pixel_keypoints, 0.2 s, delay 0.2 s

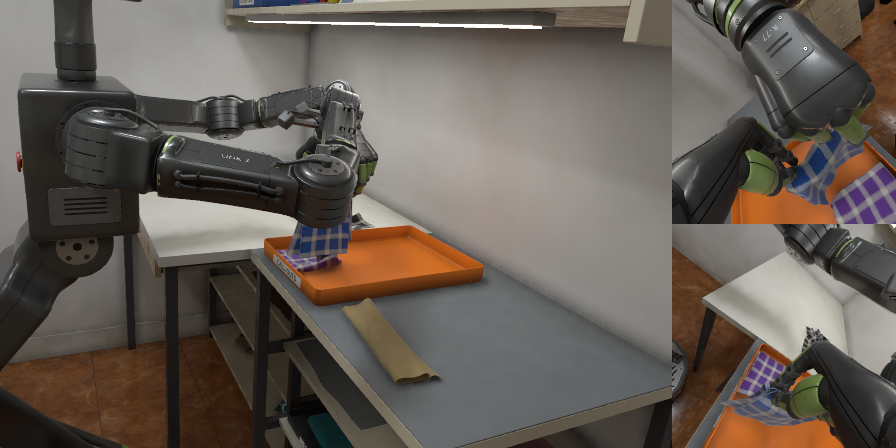R -61 -66 1227, -7 95 31, -41 -31 86, 0, tips 14 34 125, 24 47 124, 8 50 125, -10 43 56, -22 42 51. L 27 -71 1272, -7 95 30, -42 -30 86, 0, tips 17 -35 125, 25 -48 125, 3 -47 125, -10 -43 56, -22 -42 51. Base. Camera 1318, 7 -95 -30

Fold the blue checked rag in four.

R472369501471454500468451500t503527490i496491496m497491495r499500500l501499500 L515371501508449501512453501t501478492i495511495m502508495r500500500l500500500 B437587497
